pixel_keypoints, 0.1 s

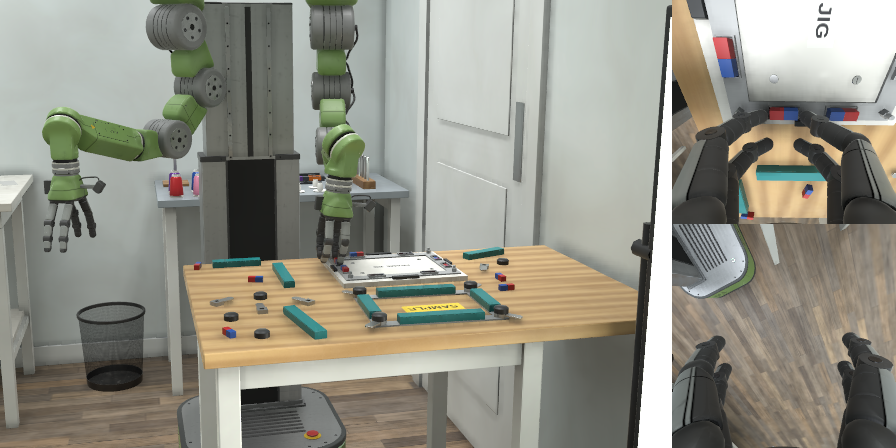R -603 34 1969, 0 98 21, -16 21 -96, 126, tips 18 -74 147, 18 74 147, -18 74 147, -18 -74 147. L -13 72 1966, -12 98 18, 21 20 -96, 35, tips 19 25 147, 18 -26 147, -18 -20 146, -18 20 146. Base. Camera 509, 0 -98 -20

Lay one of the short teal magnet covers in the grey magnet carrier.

R232443500m500500500 L499460499496543495490532503t500507499i500492500m500489500r500511500 B500500500
